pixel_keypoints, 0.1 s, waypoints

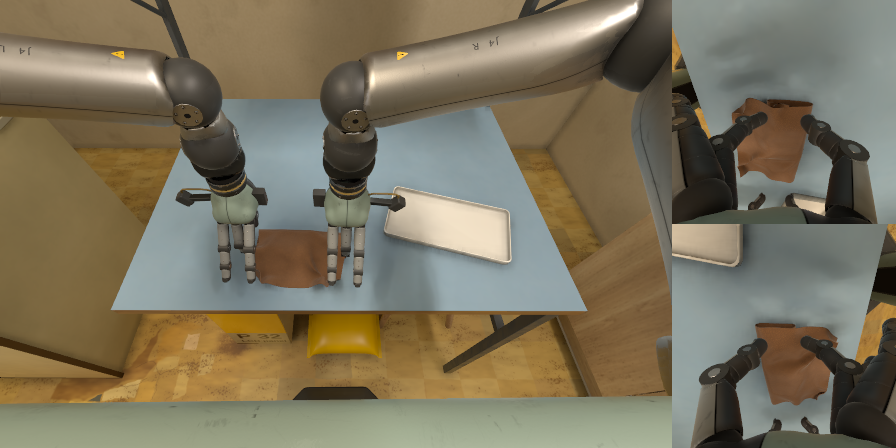R 20 25 607, 0 58 82, -4 81 -58, 38, tips 0 -29 145, 23 102 129, 0 27 147, -23 100 131. L -172 18 613, 0 57 82, 3 -82 57, 38, tips 0 29 145, 23 -101 130, 0 -27 147, -23 -103 129. Base. Camera 576, 0 -57 -82

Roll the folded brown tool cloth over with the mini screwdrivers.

R510459498509497501509538495t500500500i500500501m500500500r500503497 L398455501416497497412529503t500500500i500499499m500500500r500500500 B500501500
